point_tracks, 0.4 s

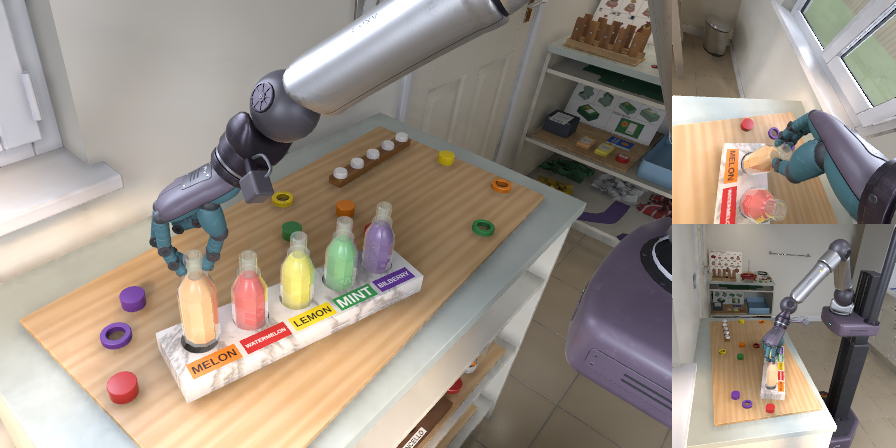R -180 47 675, -7 80 60, -99 -1 -11, 15, tips 15 30 124, 24 60 126, 5 61 125, -10 42 56, -22 42 51. Base. Camera 1491, 7 -80 -60
0: (182.4, 179.6, 0.602)
1: (206.2, 260.2, 0.677)
2: (177.7, 260.2, 0.673)
3: (0.015, 0.030, 0.124)
4: (0.024, 0.060, 0.126)
5: (0.005, 0.061, 0.125)
6: (-0.010, 0.042, 0.056)
7: (-0.022, 0.042, 0.051)
base: (0.000, 0.000, 0.000)

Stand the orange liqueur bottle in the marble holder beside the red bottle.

0: (180.7, 180.8, 0.604)
1: (198.8, 261.1, 0.677)
2: (182.1, 261.1, 0.675)
3: (0.018, 0.053, 0.116)
4: (0.022, 0.048, 0.122)
5: (0.005, 0.051, 0.121)
7: (-0.021, 0.042, 0.051)
